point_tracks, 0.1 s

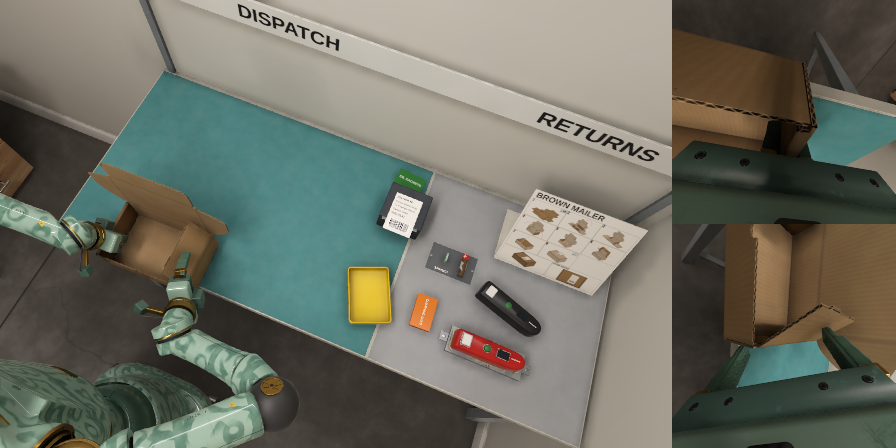R -360 126 1160, -10 -52 85, -3 -85 -52, 101. L -581 36 1265, 8 5 100, -93 -35 10, 9. Base. Camera 1235, 5 -37 -93
0: (180.6, 306.4, 1.058)
1: (193.8, 293.1, 1.191)
2: (184.2, 253.9, 1.128)
10: (92.9, 235.5, 1.145)
11: (114.7, 234.7, 1.266)
12: (124.3, 238.4, 1.263)
base: (0.000, 0.000, 0.000)

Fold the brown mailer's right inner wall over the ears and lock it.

0: (179.2, 298.8, 1.058)
1: (194.0, 291.5, 1.192)
2: (179.0, 250.7, 1.139)
10: (93.2, 236.2, 1.147)
11: (116.6, 235.7, 1.268)
12: (123.2, 238.2, 1.266)
